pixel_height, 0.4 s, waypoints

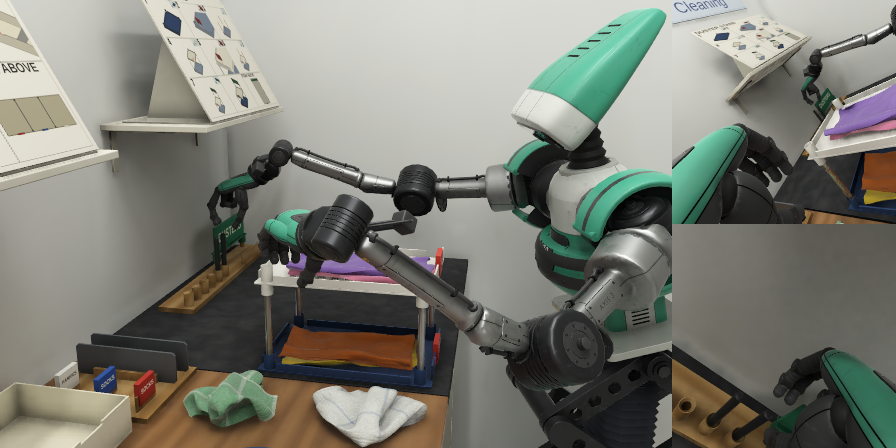R -270 404 1600, -19 98 5, -96 -19 21, 31, tips 15 24 124, 24 70 125, 6 70 125, -10 40 66, -21 39 59. L -58 308 942, -22 84 49, 35 54 -77, 31, tips 15 -24 124, 21 -69 126, 4 -70 125, -13 -71 122, -28 -73 109. Base. Camera 556, 0 25 97, 100 0 0

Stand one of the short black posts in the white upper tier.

R223227137500500500499t500500500m500500500r500500500l500500500 L296267248500500500499t500500500i500500500m500500500l500500500 B500500500
